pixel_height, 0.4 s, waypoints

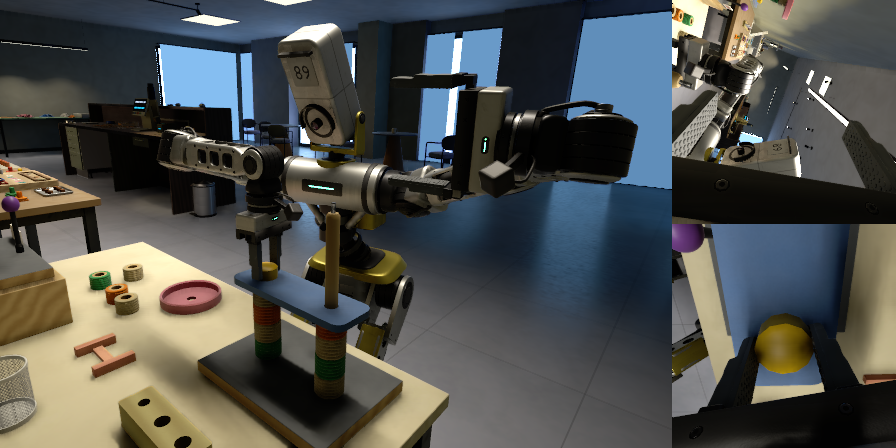R -131 315 755, 0 100 0, -50 0 -87, 45. L 81 34 522, -86 -2 51, -5 -99 -13, 110. Base. Camera 533, 1 28 96, 100 -2 0

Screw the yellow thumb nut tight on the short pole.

R265268217499604501494 L400133499 B500500500
